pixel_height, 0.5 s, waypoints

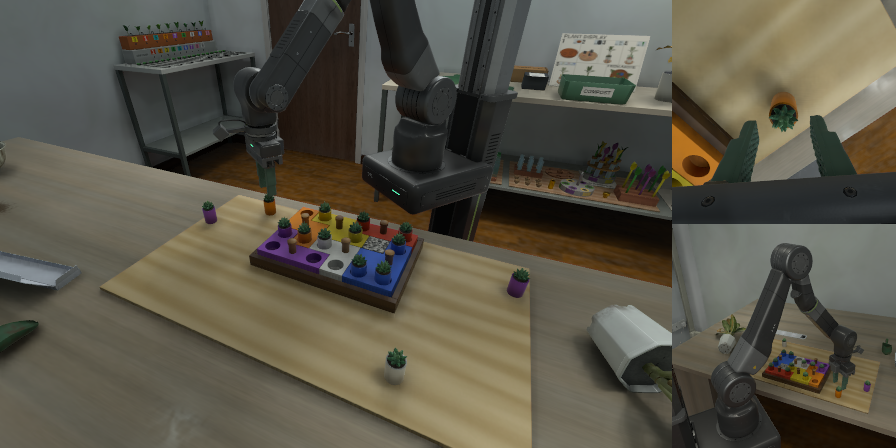R -164 371 738, 0 100 0, -51 0 86, 43. Base. Camera 454, 0 54 84, 100 0 0

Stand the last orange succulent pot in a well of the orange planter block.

R268201040500500500500 B500500500
